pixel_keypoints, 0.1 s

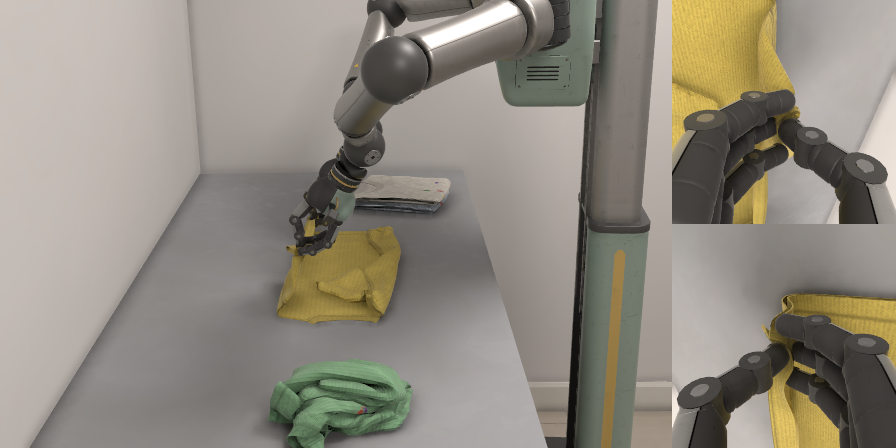R -45 -17 2177, -48 82 32, 88 47 11, 0, tips 0 -5 142, 23 4 144, 0 12 146, -23 6 145. L -61 36 1820, -49 77 42, -87 -48 -13, 0, tips 0 5 143, 23 -2 145, 0 -11 148, -23 -2 145. Base. Camera 763, -3 -94 -33

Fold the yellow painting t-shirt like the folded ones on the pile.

R510425500480485500487492500t500505498i500500500m500494498r500500500 L511460501473524500484533501t500493497i500500500m500509496r500500500 B500500500
